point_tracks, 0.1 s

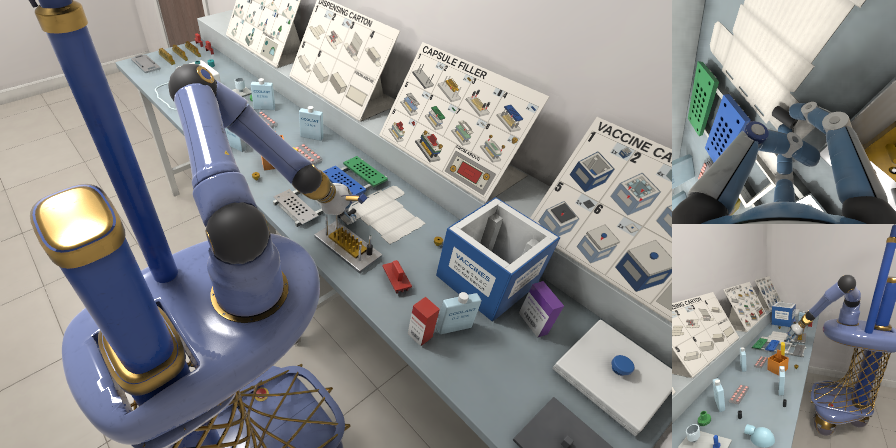R 44 -36 1312, 46 30 84, -60 80 5, 26, tips 0 28 103, 12 9 147, -17 11 145. Base. Camera 906, 0 -72 -69
0: (330.8, 196.1, 1.211)
1: (355.1, 204.2, 1.311)
2: (345.5, 216.8, 1.313)
3: (0.000, 0.028, 0.103)
4: (0.012, 0.009, 0.147)
5: (-0.017, 0.011, 0.145)
base: (0.000, 0.000, 0.000)

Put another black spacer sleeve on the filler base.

0: (330.9, 194.6, 1.209)
1: (353.4, 205.0, 1.309)
2: (347.2, 213.2, 1.310)
4: (0.011, 0.013, 0.148)
5: (-0.009, 0.003, 0.147)
